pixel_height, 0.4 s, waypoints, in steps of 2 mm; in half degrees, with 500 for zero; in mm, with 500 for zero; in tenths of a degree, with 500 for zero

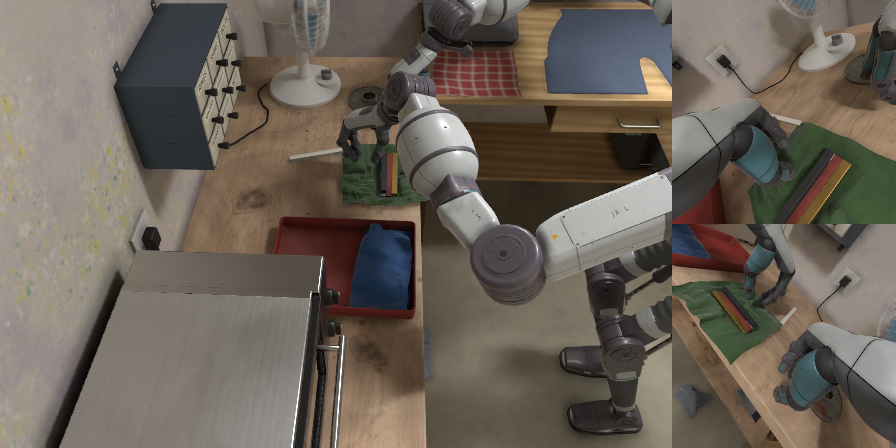R 149 980 1313, 0 100 1, -94 1 -34, 24, tips 21 36 153, 30 80 155, 6 81 154. L 33 973 1120, 1 100 -2, 89 -1 -46, 26, tips 21 -35 153, 30 -81 154, 5 -81 155. Base. Camera 1855, -3 74 67, 100 4 0

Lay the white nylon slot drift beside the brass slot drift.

R406106438500500500501t500499501i500500500m500500500 L337145441502554499501t500500500i500499501m500500500 B500500500
